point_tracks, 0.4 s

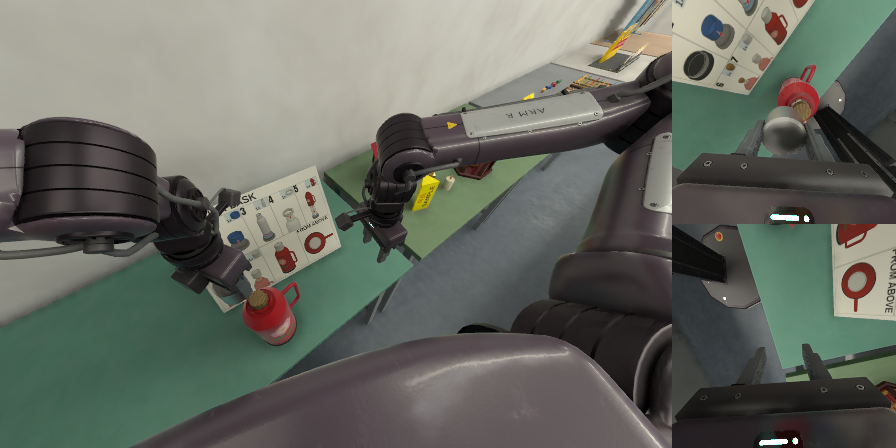R 93 59 545, 0 62 79, -47 -70 54, 51. L -191 111 409, -1 61 79, 92 31 -23, 54. Base. Head -18 52. Camera 679, 0 -61 -79
0: (381.5, 215.4, 0.451)
1: (381.8, 258.5, 0.526)
2: (365.4, 236.3, 0.565)
10: (199.5, 250.1, 0.314)
11: (247.1, 291.8, 0.400)
12: (214.0, 276.6, 0.417)
base: (0.000, 0.000, 0.000)
head: (-0.313, 0.908)

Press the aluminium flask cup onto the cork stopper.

0: (381.5, 215.2, 0.451)
1: (381.8, 258.4, 0.526)
2: (365.3, 236.2, 0.565)
10: (224.7, 260.2, 0.324)
11: (263.4, 299.0, 0.410)
12: (236.3, 283.8, 0.428)
head: (-0.310, 0.908)
